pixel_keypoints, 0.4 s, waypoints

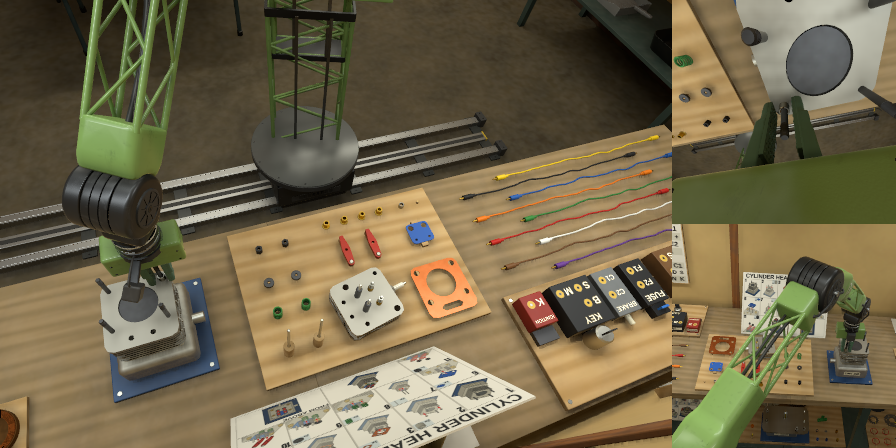R -306 96 752, -9 53 84, -94 24 -25, 20. Base. Camera 864, 9 -53 -85

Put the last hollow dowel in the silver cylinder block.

R304525482337570485313579485 B500500500
